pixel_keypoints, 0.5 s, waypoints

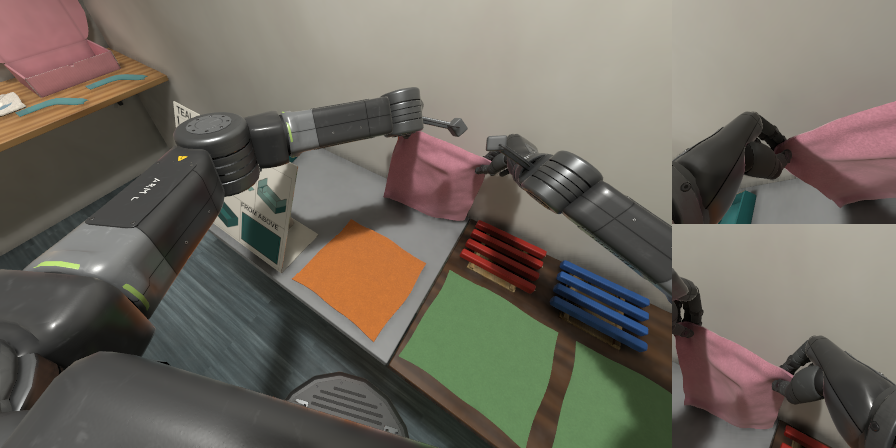R 330 -130 610, -18 14 97, 49 -85 21, 0, tips 17 36 125, 21 50 126, 7 50 127, -13 47 122, -28 49 110. L 174 -223 680, 7 30 95, -32 91 -26, 0, tips 17 -47 121, 19 -59 126, 4 -54 124, -13 -51 122, -27 -53 109. Base. Head 14 52. Camera 1442, 0 -61 -79

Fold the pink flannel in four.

R685397521638433516641422516t502538480i497479490m497487493r500501500l500500500 L573331519563385515565376516t502478488i501522491m500506497r500500500l500500500 B500500500
